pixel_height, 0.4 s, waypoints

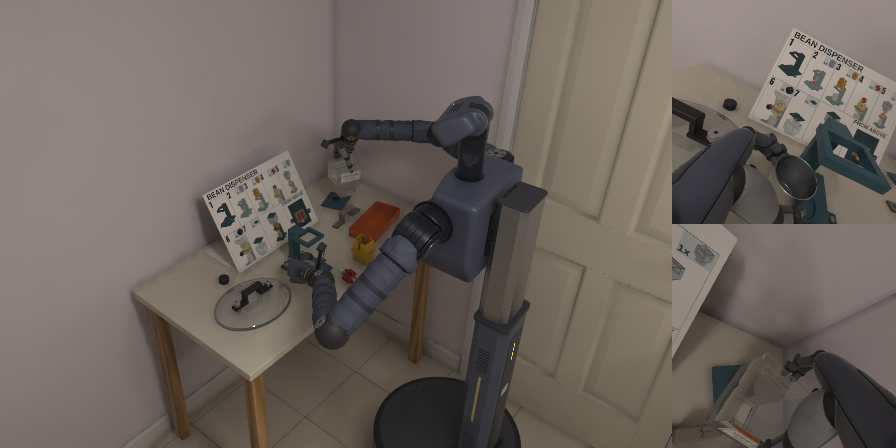R 37 1217 2151, 19 98 8, -40 1 91, 85, tips 16 -3 124, 24 96 125, 5 97 126, -10 43 56, -22 42 51. L -106 1355 1720, 17 47 86, 98 0 -19, 50, tips 15 -12 124, 24 -77 125, 7 -77 125, -10 -43 56, -22 -42 50. Base. Camera 1441, 0 57 82, 100 0 0

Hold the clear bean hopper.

R344162224500500500485t501525501i500485501m499488500r500500500l500500500 L307254074501500500485t502484498i499509499m500506499r500500500l501501500 B500500500
